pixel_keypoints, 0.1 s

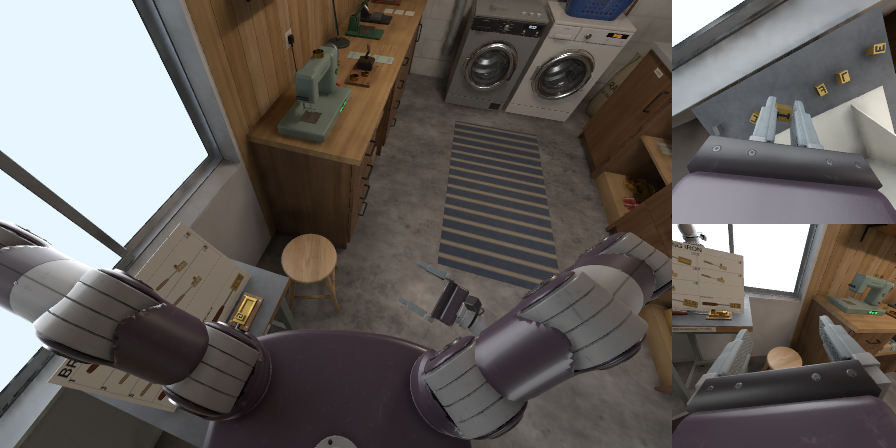R 197 151 686, -81 -44 40, 52 -84 14, 94. L -640 206 757, -20 39 90, 82 -43 37, 23. Base. Camera 884, 0 -58 -81

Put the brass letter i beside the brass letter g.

R621625500 L237574434273585440259593444 B500500500
